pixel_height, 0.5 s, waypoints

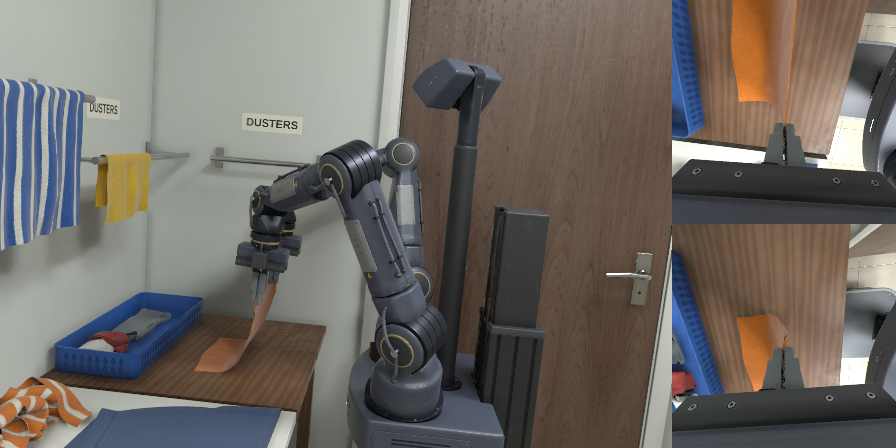R -134 371 1592, -9 100 1, 99 9 -9, 2. L -151 371 1386, -8 100 0, 99 8 -9, 2. Base. Camera 552, 1 13 99, 100 -8 0

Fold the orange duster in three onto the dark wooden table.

R258279174500500494499 L240298174500500495498 B500500500
